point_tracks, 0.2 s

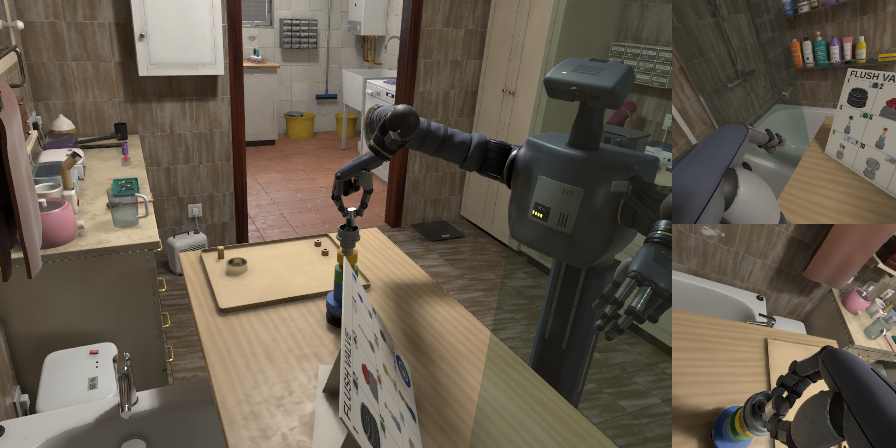R 37 -31 1170, 0 96 28, -99 -3 12, 15, tips 15 31 124, 24 63 126, 6 60 125, -11 42 56, -22 42 51. L 410 141 802, -52 80 32, 36 -14 92, 96, tips 15 13 123, 24 -105 124, 6 -106 125, -10 -40 66, -21 -39 59. Base. Camera 727, 4 -91 -40
0: (352.2, 156.0, 1.136)
1: (359.5, 209.5, 1.168)
2: (344.0, 209.1, 1.172)
3: (0.015, 0.031, 0.124)
4: (0.024, 0.063, 0.126)
5: (0.006, 0.060, 0.125)
6: (-0.011, 0.042, 0.056)
7: (-0.022, 0.042, 0.051)
10: (657.7, 254.2, 0.764)
11: (598.0, 304.4, 0.856)
12: (606.7, 327.0, 0.749)
13: (0.015, 0.013, 0.123)
14: (0.024, -0.105, 0.124)
15: (0.006, -0.106, 0.125)
16: (-0.010, -0.040, 0.066)
17: (-0.021, -0.039, 0.059)
base: (0.000, 0.000, 0.000)

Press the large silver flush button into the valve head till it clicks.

0: (351.4, 157.3, 1.129)
1: (354.7, 210.7, 1.165)
2: (345.8, 210.2, 1.168)
3: (0.016, 0.040, 0.122)
4: (0.023, 0.057, 0.124)
5: (0.006, 0.058, 0.125)
6: (-0.011, 0.043, 0.056)
7: (-0.021, 0.041, 0.052)
10: (657.9, 254.4, 0.764)
11: (598.1, 304.5, 0.856)
12: (606.9, 327.2, 0.749)
14: (0.024, -0.105, 0.125)
16: (-0.010, -0.041, 0.065)
